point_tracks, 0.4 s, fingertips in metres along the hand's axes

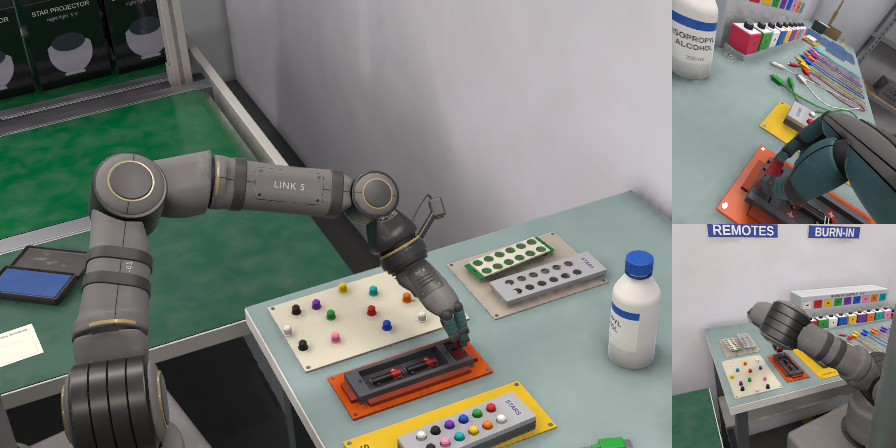R 161 145 1446, 35 71 61, 38 48 -79, 10, tips 13 23 104, 13 54 106, 6 37 58. Base. Camera 965, -8 -83 -55
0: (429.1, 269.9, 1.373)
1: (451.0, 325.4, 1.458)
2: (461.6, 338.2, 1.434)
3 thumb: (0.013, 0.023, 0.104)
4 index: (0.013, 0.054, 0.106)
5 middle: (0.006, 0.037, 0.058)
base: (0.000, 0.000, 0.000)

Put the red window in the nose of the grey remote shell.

0: (429.5, 275.4, 1.377)
1: (453.0, 332.5, 1.458)
2: (460.0, 341.0, 1.442)
3 thumb: (0.013, 0.027, 0.104)
4 index: (0.013, 0.050, 0.104)
5 middle: (0.006, 0.037, 0.059)
